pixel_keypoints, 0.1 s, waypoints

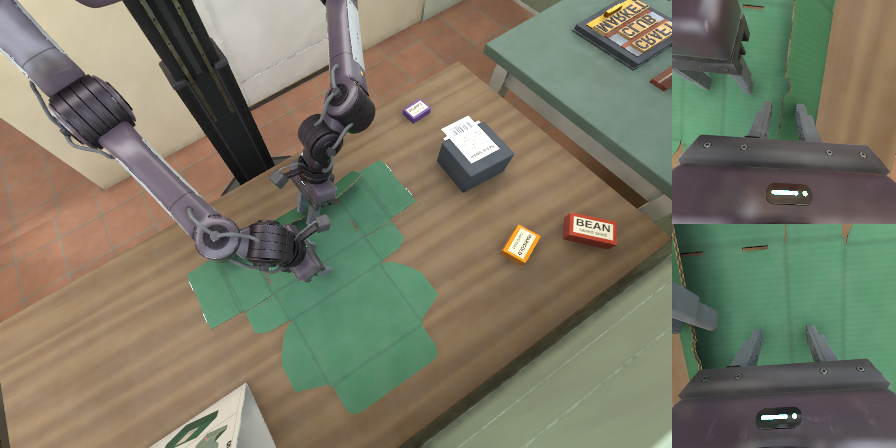R -39 77 756, 38 21 90, 54 74 -40, 59. L -67 -24 769, -19 64 75, -55 -70 46, 32. Base. Camera 732, -9 -41 -91

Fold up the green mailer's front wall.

R455537525471526523490569521 L482438523470485518480504522 B500500500
